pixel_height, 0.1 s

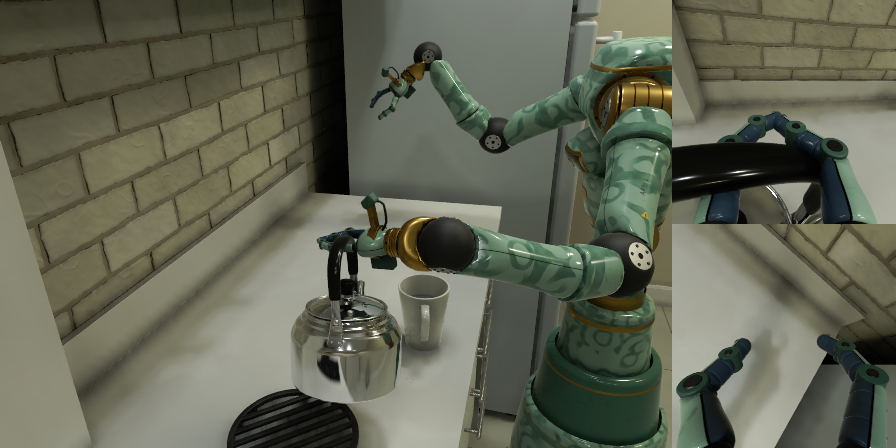R 88 266 1320, -71 71 3, -31 -34 89, 44, tips 0 -28 96, 0 27 96. L -29 306 664, -85 14 50, 50 -2 87, 0, tips 0 -3 93, 0 -5 97. Camera 565, -2 39 92, 100 5 0

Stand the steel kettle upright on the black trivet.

R376109299500500500501t500500500i500500500 L315244256498484500500t500478480i500535463
